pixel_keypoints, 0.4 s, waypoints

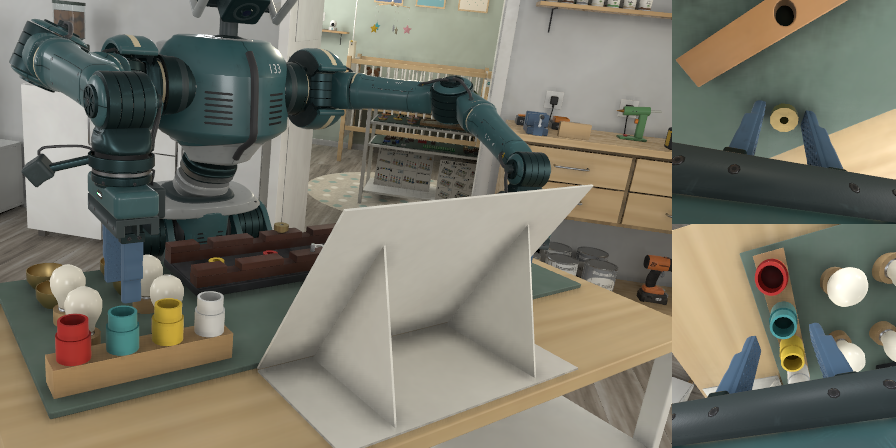R -249 66 751, -10 95 30, -56 -30 77, 54. L 316 103 1189, -9 95 30, 99 12 -7, 40. Base. Camera 444, 10 -95 -30

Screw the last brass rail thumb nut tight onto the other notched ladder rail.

R286434499296600500277565500 L681489500675583501664581499 B500500500
